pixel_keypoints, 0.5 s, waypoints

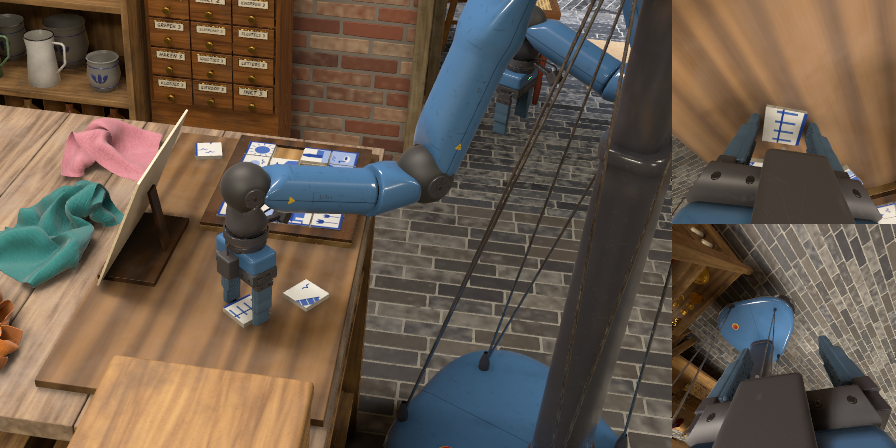R 383 -228 2025, -5 83 56, 57 -43 70, 94. L -145 130 1497, -5 83 56, -67 -44 59, 66. Base. Camera 983, 5 -83 -56

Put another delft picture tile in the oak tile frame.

L410526499398602495422631504 B500500500
